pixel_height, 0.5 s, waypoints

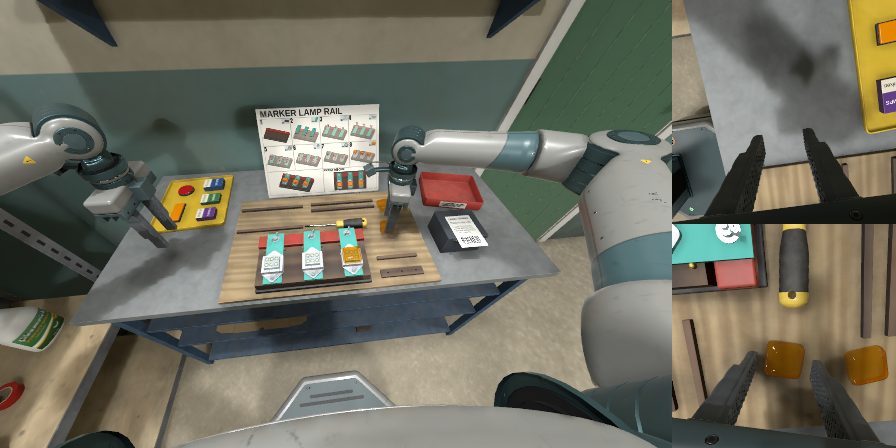R 167 528 472, 0 100 0, 12 0 99, 62. L -416 430 340, 0 100 0, -11 0 99, 45. Base. Camera 578, 0 76 66, 100 0 0

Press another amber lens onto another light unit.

R387224029 L164233148500500500500 B500500500
